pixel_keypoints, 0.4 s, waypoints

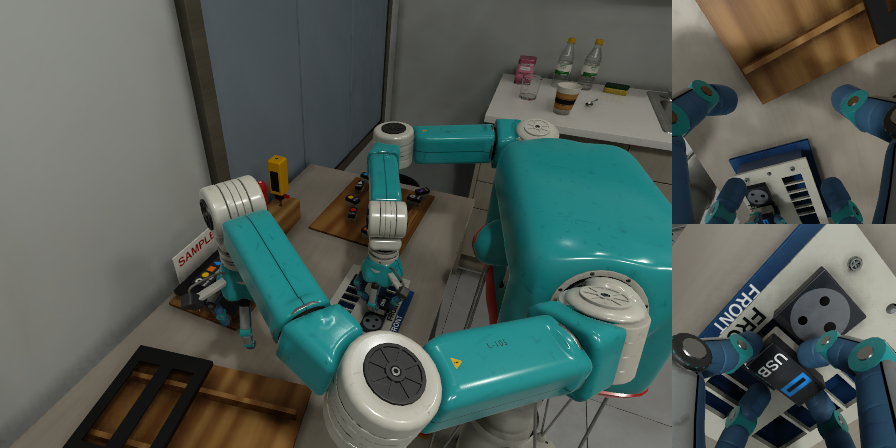R 92 163 898, -1 80 60, -91 -25 33, 41, tips 0 -26 123, 20 0 121, 0 28 123, -21 0 121. L -130 150 664, 1 81 59, -100 3 -3, 76, tips 0 45 123, 44 0 123, 0 -45 123, -44 0 123. Base. Camera 757, 0 -81 -59

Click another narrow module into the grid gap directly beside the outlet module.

R546557511552623513531613507t500505498i500500500m500491497r500500500 L407554500386641500450638500t500499500i500500500m500500500r500500500 B500500500
